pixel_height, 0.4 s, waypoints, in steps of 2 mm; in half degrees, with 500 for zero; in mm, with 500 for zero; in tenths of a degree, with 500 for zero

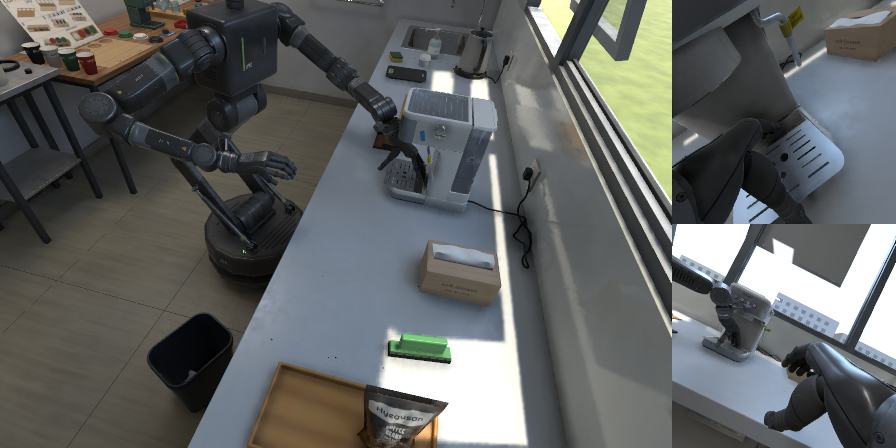R -113 665 911, 73 68 9, 69 -71 -17, 70, tips 15 4 125, 21 90 125, 4 89 125, -12 89 121, -27 90 109. L 274 736 1052, -5 98 -20, -92 4 39, 96, tips 16 28 116, 22 -119 118, 4 -123 122, -14 -120 116, -31 -111 98. Base. Camera 1583, 5 68 73, 100 -7 0

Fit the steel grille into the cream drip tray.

R282175459499499501501t500500500i500500500m500500500r500501500l500503499 L397169428498494493487t499471511i498521509m500523504r501521505l504511507 B500500500
